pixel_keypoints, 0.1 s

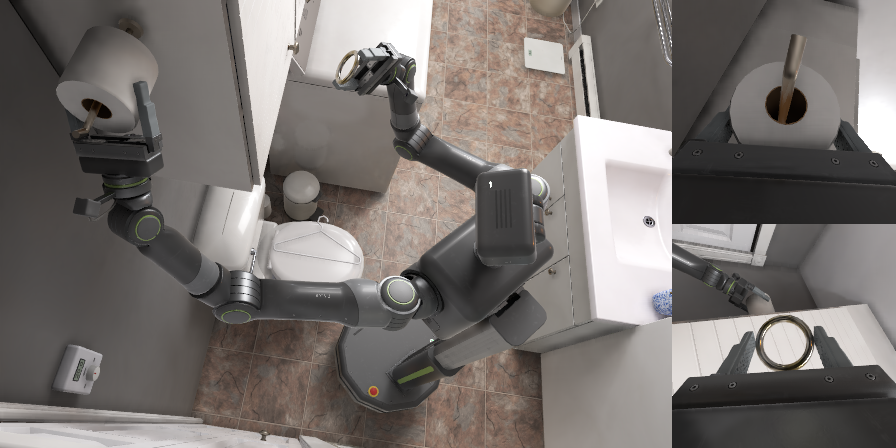R 31 -305 906, -55 28 -78, 61 -51 -61, 70. L -322 -187 637, 0 -88 -47, 98 9 -16, 100. Camera 2459, 9 -40 -91

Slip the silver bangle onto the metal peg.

R543268500503290497528248503 L294407517312290519239286517
